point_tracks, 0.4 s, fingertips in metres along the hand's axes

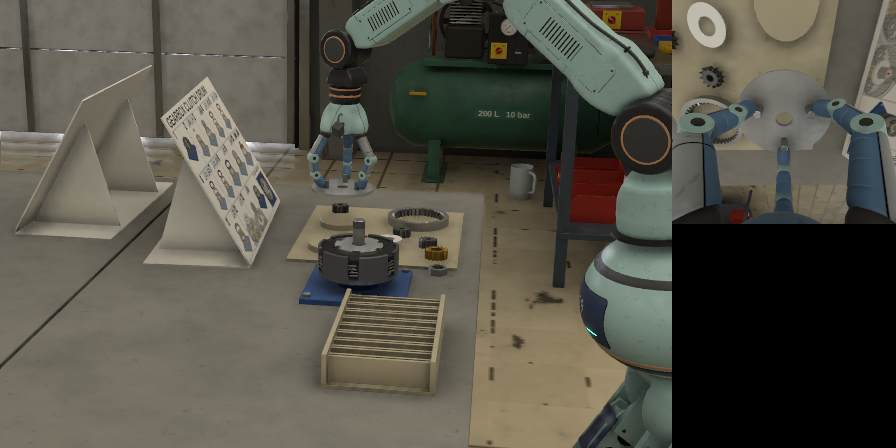R 14 -88 2155, -2 95 30, -79 -20 58, 73, tips 0 -44 146, 39 22 146, -39 22 147. Base. Camera 644, 1 -96 -29
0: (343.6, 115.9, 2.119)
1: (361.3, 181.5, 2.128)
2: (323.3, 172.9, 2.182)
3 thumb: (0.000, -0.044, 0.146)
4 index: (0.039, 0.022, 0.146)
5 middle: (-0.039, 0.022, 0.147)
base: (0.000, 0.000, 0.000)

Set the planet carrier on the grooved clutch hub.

0: (347.4, 106.4, 2.008)
1: (363.2, 174.9, 2.021)
2: (329.3, 167.7, 2.067)
3 thumb: (0.000, -0.037, 0.145)
4 index: (0.028, 0.017, 0.144)
5 middle: (-0.027, 0.017, 0.144)
